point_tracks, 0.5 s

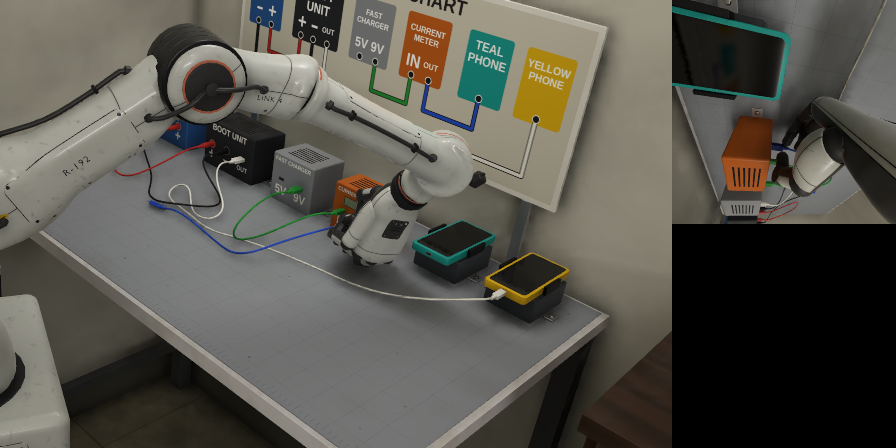R 32 -7 1432, -46 -19 87, -20 97 11, 3, tips 24 49 155, 25 85 156, 9 62 104, -14 57 91, -30 55 84. Base. Camera 674, 14 -89 -44
0: (387.4, 232.8, 1.328)
1: (354.1, 212.9, 1.431)
2: (351.5, 225.5, 1.433)
3: (0.024, 0.049, 0.155)
4: (0.025, 0.085, 0.156)
5: (0.009, 0.062, 0.104)
6: (-0.014, 0.057, 0.091)
7: (-0.030, 0.055, 0.084)
base: (0.000, 0.000, 0.000)

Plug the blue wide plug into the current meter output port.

0: (388.6, 236.3, 1.296)
1: (354.9, 213.8, 1.398)
2: (351.7, 227.9, 1.401)
4: (0.025, 0.088, 0.157)
5: (0.009, 0.062, 0.105)
6: (-0.014, 0.057, 0.093)
7: (-0.030, 0.056, 0.084)
